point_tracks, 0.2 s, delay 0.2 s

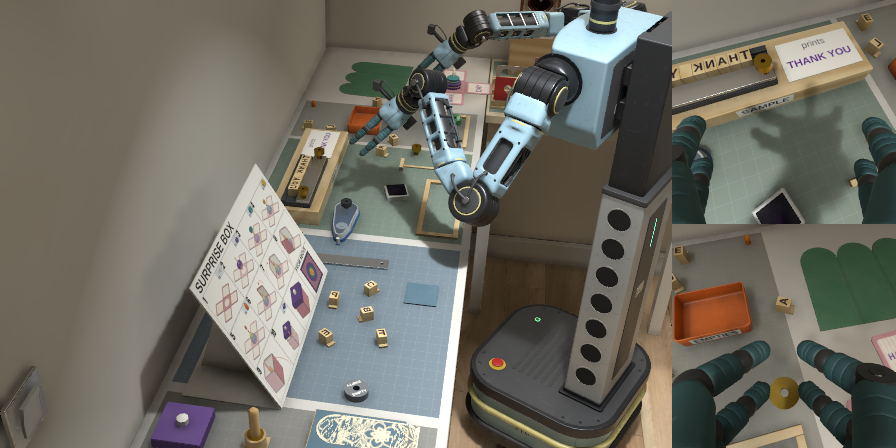R 247 -425 2501, -60 46 66, 42 -52 75, 19, tips 19 -18 131, 19 17 131, -19 19 132, -19 -19 131. L 89 -221 2171, -55 45 71, 50 -50 71, 112, tips 19 66 131, 19 -66 131, -19 -66 131, -19 66 131. Base. Camera 1208, 0 -82 -57
0: (451.3, 48.0, 2.422)
1: (419.8, 75.6, 2.486)
2: (424.5, 70.2, 2.515)
3: (0.019, -0.018, 0.131)
4: (0.019, 0.017, 0.131)
5: (-0.019, 0.019, 0.132)
6: (-0.019, -0.019, 0.131)
10: (400.5, 106.8, 2.087)
11: (383.5, 121.8, 2.218)
12: (358.1, 144.7, 2.125)
13: (0.019, 0.066, 0.131)
14: (0.019, -0.066, 0.131)
15: (-0.019, -0.066, 0.131)
16: (-0.019, 0.066, 0.131)
base: (0.000, 0.000, 0.000)

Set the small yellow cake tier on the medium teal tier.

0: (469.8, 34.9, 2.484)
1: (440.1, 60.0, 2.562)
2: (447.2, 55.4, 2.588)
4: (0.019, 0.018, 0.131)
5: (-0.019, 0.014, 0.130)
6: (-0.019, -0.013, 0.130)
10: (400.6, 106.7, 2.087)
11: (383.6, 121.8, 2.218)
12: (358.2, 144.6, 2.125)
